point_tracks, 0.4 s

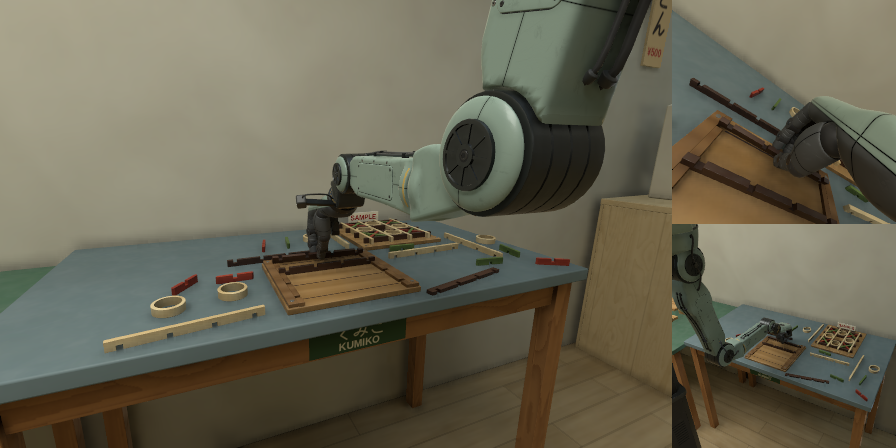R -40 62 807, -9 90 43, -30 -44 85, 4, tips 18 44 149, 31 66 151, 8 68 150, -13 51 71. Base. Camera 278, 0 -98 -22
0: (322.3, 202.6, 0.756)
1: (319.6, 251.5, 0.797)
2: (317.1, 246.5, 0.817)
3: (0.018, 0.044, 0.149)
4: (0.031, 0.066, 0.151)
5: (0.008, 0.068, 0.150)
6: (-0.013, 0.051, 0.071)
base: (0.000, 0.000, 0.000)

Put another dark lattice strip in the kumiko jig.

0: (319.9, 201.5, 0.774)
1: (319.7, 251.6, 0.801)
2: (317.5, 248.5, 0.819)
3: (0.020, 0.050, 0.147)
4: (0.030, 0.062, 0.149)
5: (0.008, 0.064, 0.148)
